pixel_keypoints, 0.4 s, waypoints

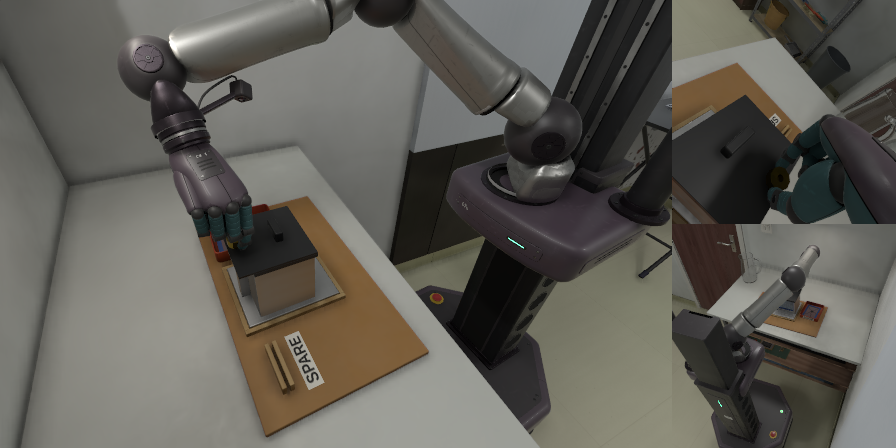R -146 19 514, -3 77 64, 66 50 -56, 9, tips 13 30 124, 17 62 126, 7 44 67, -10 40 60, -21 40 54. Camera 1240, 3 -77 -63

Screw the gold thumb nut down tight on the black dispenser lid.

R386409502403510500396523502t504521493i502479492m500500496r500501498l500501498
